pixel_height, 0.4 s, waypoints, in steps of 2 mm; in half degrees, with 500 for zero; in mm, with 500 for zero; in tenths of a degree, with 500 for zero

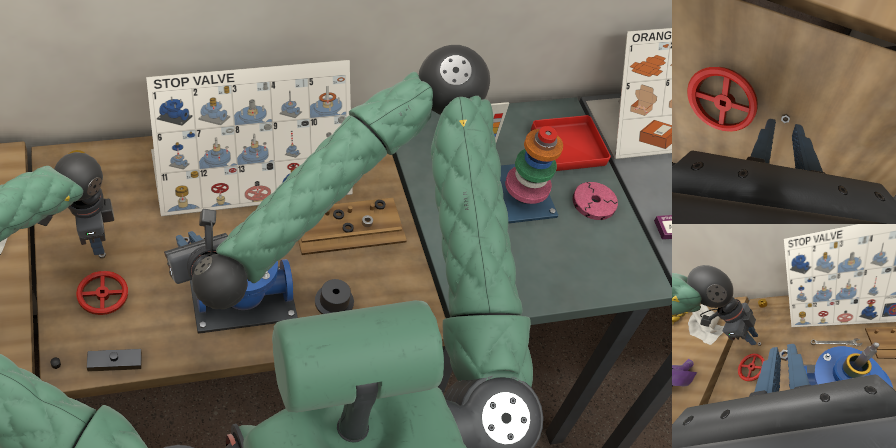R -132 1410 1036, -34 54 77, 91 -2 41, 12. L -327 1605 1161, 7 100 2, -24 0 97, 25. Base. Camera 2437, 8 79 61, 100 -10 0

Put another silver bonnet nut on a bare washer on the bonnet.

R209230526486455491488 L096241416 B500500500
